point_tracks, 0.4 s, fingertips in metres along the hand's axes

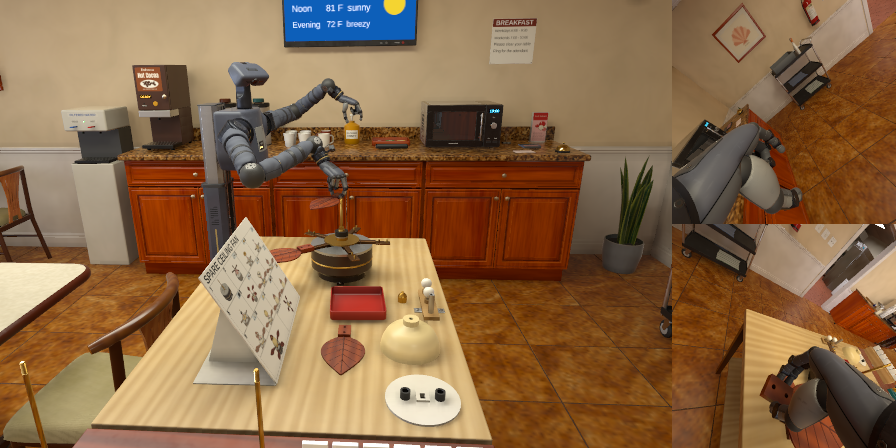R 5 -123 1906, 1 95 30, 81 17 -56, 28, tips 16 25 124, 24 67 125, 7 68 125, -10 43 56, -22 42 51. L 96 -553 2463, 19 94 29, -97 14 19, 37, tips 15 -11 124, 15 -82 125, 7 -43 74, -10 -40 66, -22 -39 60. Base. Camera 1437, -1 -95 -32
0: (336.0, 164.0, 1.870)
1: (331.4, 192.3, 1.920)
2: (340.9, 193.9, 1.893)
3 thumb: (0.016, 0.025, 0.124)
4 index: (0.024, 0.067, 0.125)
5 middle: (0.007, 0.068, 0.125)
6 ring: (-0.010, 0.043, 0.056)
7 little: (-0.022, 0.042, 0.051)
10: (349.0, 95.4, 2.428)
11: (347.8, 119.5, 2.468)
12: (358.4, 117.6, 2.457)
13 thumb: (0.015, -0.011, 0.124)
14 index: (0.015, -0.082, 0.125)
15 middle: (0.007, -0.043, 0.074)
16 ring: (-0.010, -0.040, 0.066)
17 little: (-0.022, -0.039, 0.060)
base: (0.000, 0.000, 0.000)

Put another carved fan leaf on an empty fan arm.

0: (336.5, 164.4, 1.870)
1: (333.3, 192.9, 1.915)
2: (339.9, 194.0, 1.896)
3 thumb: (0.019, 0.056, 0.113)
4 index: (0.022, 0.051, 0.120)
5 middle: (0.006, 0.054, 0.120)
6 ring: (-0.011, 0.043, 0.055)
10: (349.5, 95.6, 2.428)
11: (348.2, 119.6, 2.468)
12: (358.8, 117.7, 2.457)
14 index: (0.015, -0.083, 0.125)
17 little: (-0.021, -0.039, 0.060)
base: (0.075, -0.001, -0.013)
